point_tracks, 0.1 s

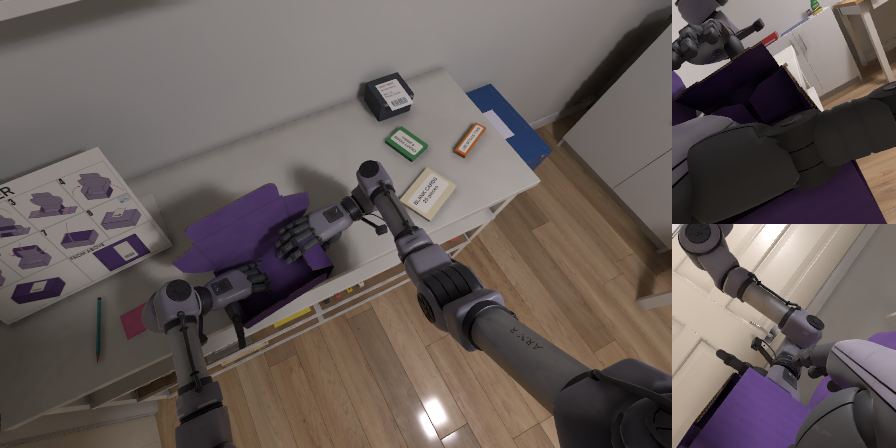R -67 71 801, -53 66 53, -64 9 -76, 96, tips 15 -8 124, 29 130 111, 5 136 116, -19 130 110, -43 116 93. L -208 188 834, 24 35 91, -78 63 -4, 73, tips 120 3 40, 24 -84 124, 5 -84 121, -14 -83 119, -42 -112 96. Base. Camera 1662, 0 -42 -91
0: (333.8, 219.6, 0.737)
1: (323.5, 248.6, 0.845)
2: (289.9, 256.2, 0.757)
3: (0.015, -0.008, 0.124)
4: (0.029, 0.130, 0.111)
5: (0.005, 0.136, 0.116)
6: (-0.019, 0.130, 0.110)
7: (-0.043, 0.116, 0.093)
10: (228.1, 288.9, 0.725)
11: (239.0, 308.5, 0.832)
12: (267.6, 285.2, 0.836)
13: (0.120, 0.003, 0.040)
14: (0.024, -0.084, 0.124)
15: (0.005, -0.084, 0.121)
16: (-0.014, -0.083, 0.119)
17: (-0.042, -0.112, 0.096)
base: (0.000, 0.000, 0.000)

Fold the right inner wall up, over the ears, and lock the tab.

0: (334.3, 219.9, 0.737)
1: (324.0, 248.9, 0.845)
2: (290.4, 256.6, 0.757)
3: (0.014, -0.009, 0.124)
4: (0.028, 0.130, 0.110)
6: (-0.019, 0.131, 0.110)
7: (-0.042, 0.116, 0.093)
10: (232.2, 290.4, 0.739)
11: (240.9, 311.6, 0.842)
12: (269.4, 288.5, 0.850)
13: (0.120, 0.004, 0.040)
14: (0.024, -0.083, 0.124)
15: (0.005, -0.084, 0.122)
16: (-0.014, -0.082, 0.120)
17: (-0.042, -0.114, 0.094)
